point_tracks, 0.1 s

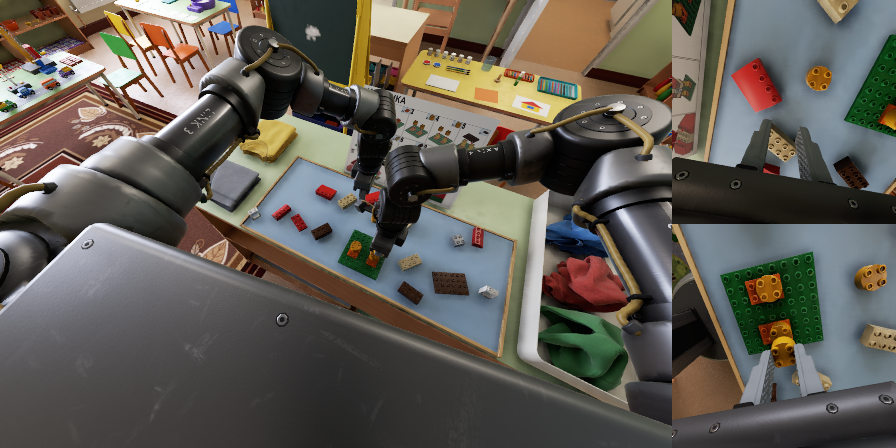R 127 67 631, 1 50 87, 44 -78 44, 25. L 92 -99 734, 0 49 87, -37 81 -46, 30. Base. Camera 678, 0 -49 -87
0: (388.5, 226.0, 0.527)
1: (377.2, 253.4, 0.622)
2: (382.7, 240.3, 0.641)
10: (367.4, 166.8, 0.630)
11: (360.6, 198.5, 0.723)
12: (365.3, 187.2, 0.745)
base: (0.000, 0.000, 0.000)

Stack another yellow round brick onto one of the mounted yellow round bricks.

0: (384.9, 227.1, 0.532)
1: (375.4, 250.1, 0.632)
2: (378.0, 244.3, 0.641)
10: (367.8, 166.9, 0.629)
11: (360.9, 198.6, 0.723)
12: (365.6, 187.3, 0.745)
